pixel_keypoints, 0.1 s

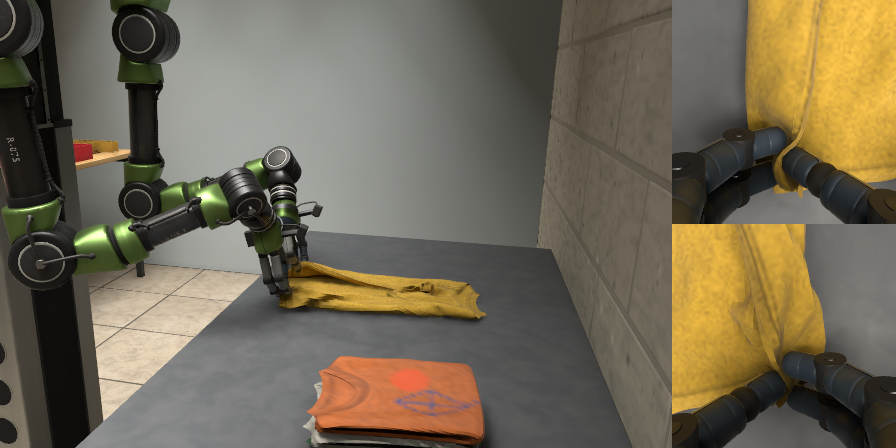R -107 131 1163, 24 93 28, -14 32 -94, 0, tips 0 -8 143, 12 7 145, -12 8 145. L -87 94 1295, 23 96 15, -16 19 -97, 0, tips 0 7 143, 12 -7 145, -12 -8 145. Base. Camera 1268, 1 -97 -26

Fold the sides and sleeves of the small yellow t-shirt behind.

R425512501443588503440596498t500502499i500498499m500497499 L444484501455562499457557504t500497499i500502499m500503499
